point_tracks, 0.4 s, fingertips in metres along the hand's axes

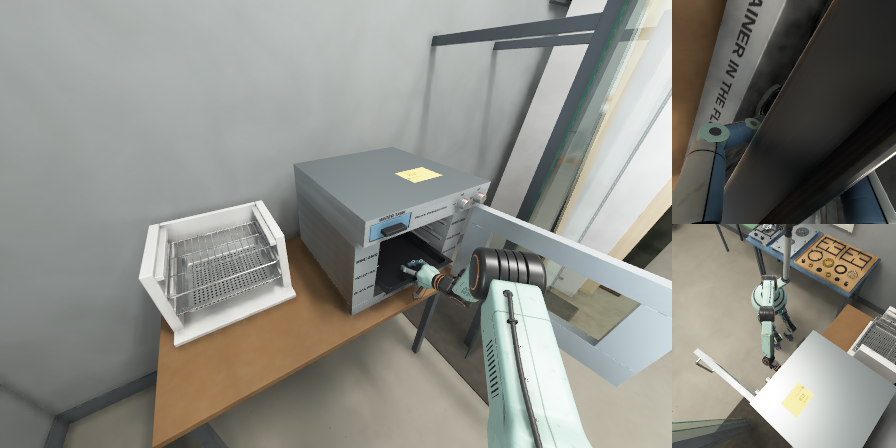R 297 185 968, -45 -14 88, -18 -95 -24, 24, tips 0 -26 146, 15 8 144, -15 8 144. Base. Head -17 33. Camera 769, 0 -84 -55
0: (429.4, 277.4, 0.862)
1: (406.8, 272.1, 0.973)
2: (405.7, 262.6, 0.962)
3 thumb: (0.000, -0.026, 0.146)
4 index: (0.015, 0.008, 0.144)
5 middle: (-0.015, 0.008, 0.144)
base: (0.000, 0.000, 0.000)
head: (-0.304, 0.579)

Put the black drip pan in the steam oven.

0: (435.8, 280.2, 0.837)
1: (412.4, 279.3, 0.954)
2: (410.1, 260.0, 0.933)
3 thumb: (0.000, -0.041, 0.146)
4 index: (0.035, 0.020, 0.147)
5 middle: (-0.035, 0.021, 0.146)
head: (-0.307, 0.580)
